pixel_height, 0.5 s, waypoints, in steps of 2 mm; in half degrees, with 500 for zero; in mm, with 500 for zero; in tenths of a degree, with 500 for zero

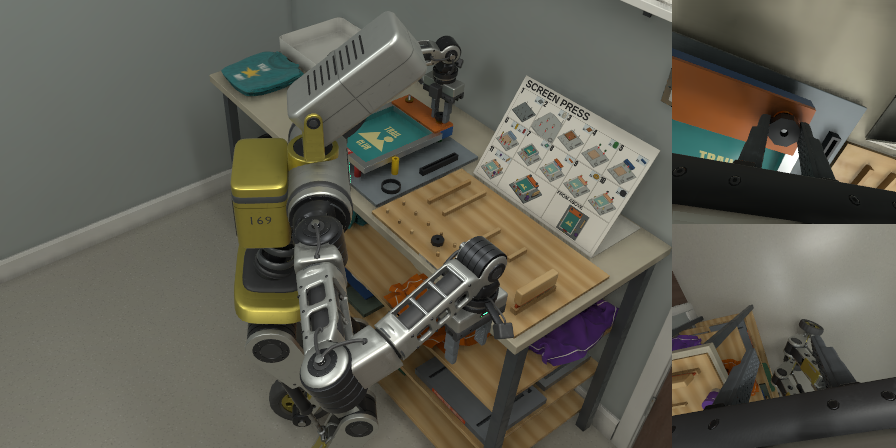R 220 996 798, 0 100 0, -81 0 -58, 60. L 294 1152 1764, 0 100 0, 68 0 -73, 31. Base. Camera 2051, 0 66 75, 100 1 0

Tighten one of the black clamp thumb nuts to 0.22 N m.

R465345528 L440114450500535499515 B500500500
